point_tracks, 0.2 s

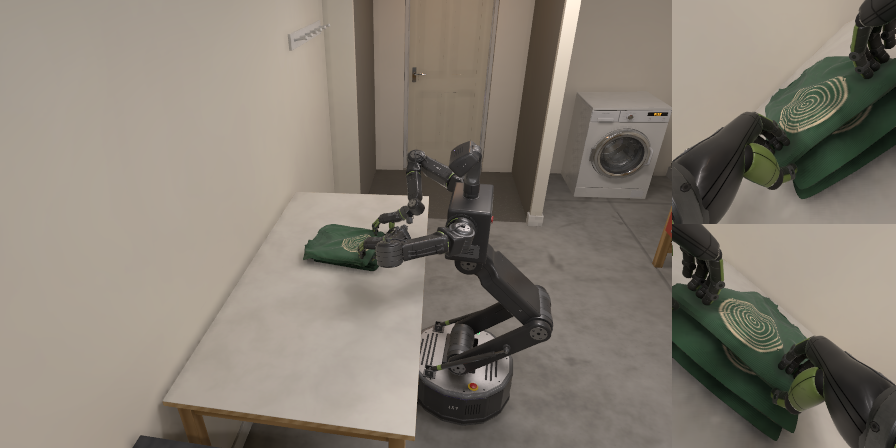R 217 52 2202, -28 81 52, -95 -32 0, 30, tips 15 25 124, 21 70 125, 4 71 125, -13 67 122, -27 69 109. L 147 145 2050, -22 76 61, 85 46 -26, 29, tips 15 -26 124, 21 -70 125, 4 -70 125, -13 -67 122, -27 -69 110. Base. Camera 1201, -6 -87 -49
0: (388.2, 213.4, 2.139)
1: (384.7, 235.4, 2.202)
2: (374.9, 232.0, 2.202)
3: (0.015, 0.025, 0.124)
4: (0.021, 0.070, 0.125)
5: (0.004, 0.071, 0.125)
6: (-0.013, 0.067, 0.122)
7: (-0.027, 0.069, 0.109)
10: (375.0, 235.3, 1.977)
11: (372.4, 257.8, 2.043)
12: (362.9, 252.6, 2.056)
13: (0.015, -0.026, 0.124)
14: (0.021, -0.070, 0.125)
15: (0.004, -0.070, 0.125)
16: (-0.013, -0.067, 0.122)
17: (-0.027, -0.069, 0.110)
base: (0.000, 0.000, 0.000)

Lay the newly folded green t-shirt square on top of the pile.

0: (387.7, 213.7, 2.141)
1: (383.7, 235.5, 2.203)
2: (375.1, 232.6, 2.203)
3: (0.015, 0.031, 0.123)
4: (0.021, 0.067, 0.125)
5: (0.004, 0.069, 0.125)
6: (-0.013, 0.066, 0.122)
7: (-0.027, 0.068, 0.109)
10: (374.6, 235.7, 1.979)
11: (371.5, 257.9, 2.046)
12: (363.0, 253.2, 2.057)
13: (0.015, -0.032, 0.123)
14: (0.021, -0.067, 0.125)
15: (0.004, -0.069, 0.125)
16: (-0.013, -0.065, 0.122)
17: (-0.027, -0.068, 0.110)
